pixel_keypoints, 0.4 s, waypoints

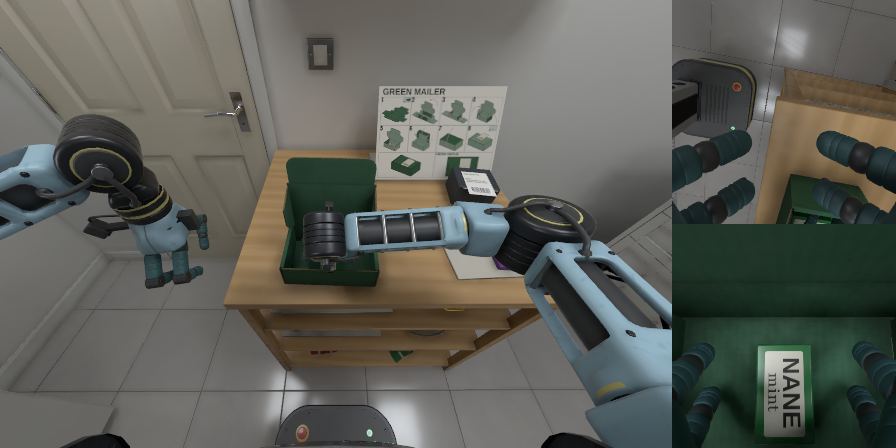R -15 68 572, 1 22 98, 100 2 -2, 98, tips 19 -57 131, 19 57 131, -19 57 131, -19 -57 131. L -259 72 414, -1 68 74, -18 -72 67, 38, tips 19 27 111, 19 -27 112, -19 -27 111, -19 27 112. Base. Head 0 47. Camera 504, 0 -68 -73

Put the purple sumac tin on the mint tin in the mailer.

R495499363473516393521518393t500500501i500500500m500500500r500500500 L320489500362540496355576505t500501500i500500500m500499500r500500500 B500500500 E501500
